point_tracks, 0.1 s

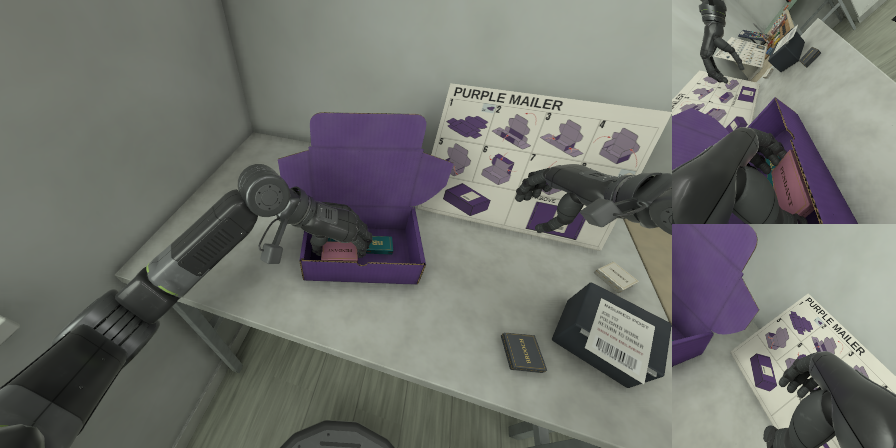R 364 -25 535, -5 45 89, -20 -88 44, 51, tips 15 14 124, 21 80 126, 4 80 126, -13 80 122, -27 83 109. L 11 57 602, 12 53 84, -99 5 10, 69, tips 13 -1 124, 21 -85 125, 4 -85 125, -12 -79 122, -28 -82 109. Base. Head 3 44. Camera 544, -1 -67 -74
0: (585.5, 169.5, 0.428)
1: (542.0, 226.6, 0.519)
2: (522.8, 193.7, 0.550)
3: (0.015, 0.014, 0.124)
4: (0.021, 0.080, 0.126)
5: (0.004, 0.080, 0.126)
6: (-0.013, 0.080, 0.122)
7: (-0.027, 0.083, 0.109)
10: (333.5, 219.1, 0.501)
11: (319.2, 251.2, 0.606)
12: (362.0, 249.5, 0.597)
13: (0.013, -0.001, 0.124)
14: (0.021, -0.085, 0.125)
15: (0.004, -0.085, 0.125)
16: (-0.012, -0.079, 0.122)
17: (-0.028, -0.082, 0.109)
base: (0.000, 0.000, 0.000)
head: (0.052, 0.768)

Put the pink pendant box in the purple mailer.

0: (585.5, 169.5, 0.428)
1: (542.1, 226.7, 0.519)
2: (522.9, 193.6, 0.551)
3: (0.015, 0.013, 0.125)
6: (-0.013, 0.081, 0.122)
10: (333.5, 227.2, 0.517)
11: (323.0, 256.9, 0.622)
12: (357.7, 255.6, 0.614)
13: (0.013, -0.021, 0.124)
14: (0.020, -0.073, 0.125)
15: (0.004, -0.078, 0.124)
